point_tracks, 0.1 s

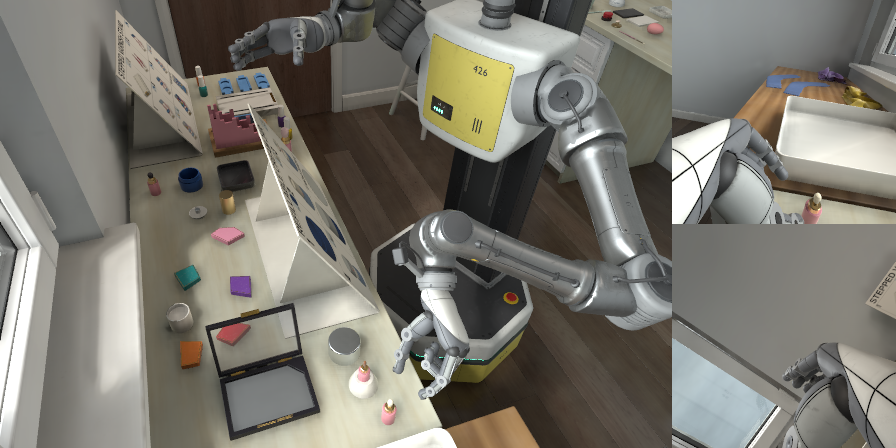R -125 -306 889, -28 69 -66, -96 -14 26, 104, tips 9 -10 133, 25 112 135, 7 113 135, -11 113 131. L 123 248 794, -51 84 20, -65 -52 55, 24, tips 14 -22 134, 17 -78 135, 6 -47 80, -11 -43 71. Base. Camera 1558, 0 -72 -69
0: (288.6, 24.3, 0.969)
1: (297.9, 54.6, 0.873)
2: (234.5, 50.9, 0.905)
3: (0.009, -0.010, 0.133)
4: (0.025, 0.112, 0.135)
5: (0.007, 0.113, 0.135)
6: (-0.011, 0.113, 0.131)
10: (453.3, 317.7, 0.771)
11: (401.8, 368.1, 0.807)
12: (422.0, 387.2, 0.782)
13: (0.014, -0.022, 0.134)
14: (0.017, -0.078, 0.135)
15: (0.006, -0.047, 0.080)
16: (-0.011, -0.043, 0.071)
base: (0.000, 0.000, 0.000)

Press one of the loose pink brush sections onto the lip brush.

0: (288.8, 24.2, 0.969)
1: (298.2, 54.5, 0.873)
2: (234.8, 50.8, 0.905)
10: (449.7, 323.2, 0.772)
11: (398.8, 373.3, 0.809)
12: (418.9, 392.5, 0.784)
14: (0.016, -0.079, 0.135)
